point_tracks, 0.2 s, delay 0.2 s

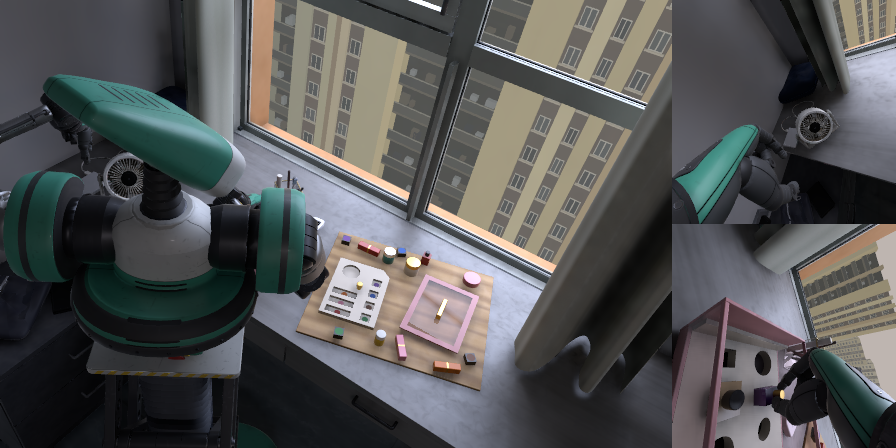R -237 -1 1718, 30 70 65, 5 -69 72, 3, tips 15 33 125, 16 57 126, 6 44 67, -10 42 60, -22 41 55. L -620 -177 1429, -12 73 67, 21 68 -70, 23, tips 15 -21 124, 15 -73 126, 7 -44 74, -10 -40 66, -22 -39 60. Base. Camera 2046, 13 -73 -67
0: (239.8, 193.5, 1.640)
1: (255.6, 225.5, 1.710)
2: (256.7, 220.2, 1.726)
3: (0.015, 0.033, 0.125)
4: (0.016, 0.057, 0.126)
5: (0.006, 0.044, 0.067)
6: (-0.010, 0.042, 0.060)
7: (-0.022, 0.041, 0.055)
10: (77.9, 110.4, 1.348)
11: (85.9, 157.1, 1.414)
12: (87.6, 146.9, 1.444)
13: (0.015, -0.021, 0.124)
14: (0.015, -0.073, 0.126)
15: (0.007, -0.044, 0.074)
16: (-0.010, -0.040, 0.066)
17: (-0.022, -0.039, 0.060)
base: (0.000, 0.000, 0.000)

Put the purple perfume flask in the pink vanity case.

0: (239.6, 196.1, 1.647)
1: (255.4, 227.5, 1.717)
2: (256.4, 222.9, 1.732)
3: (0.016, 0.038, 0.124)
4: (0.017, 0.052, 0.125)
5: (0.007, 0.044, 0.067)
7: (-0.021, 0.041, 0.054)
10: (78.0, 110.5, 1.348)
11: (85.9, 157.2, 1.413)
12: (87.6, 146.8, 1.444)
15: (0.006, -0.044, 0.074)
16: (-0.010, -0.041, 0.065)
17: (-0.021, -0.039, 0.060)
